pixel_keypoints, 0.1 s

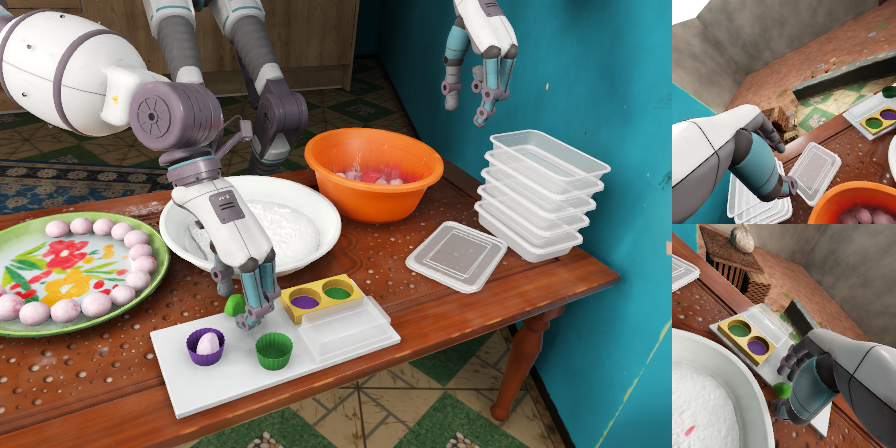R -132 101 704, -13 82 56, 65 50 -57, 41, tips 21 27 153, 34 88 154, 9 89 155. L 204 -182 806, -10 84 54, -49 -51 71, 28, tips 21 -25 153, 22 -91 155, 9 -54 93. Camera 504, 9 -84 -53

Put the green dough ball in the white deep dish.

R404500506391596495415623509t500507500i500493500m500492500 L649204500618315502641333498t500500500i500501500m500500500
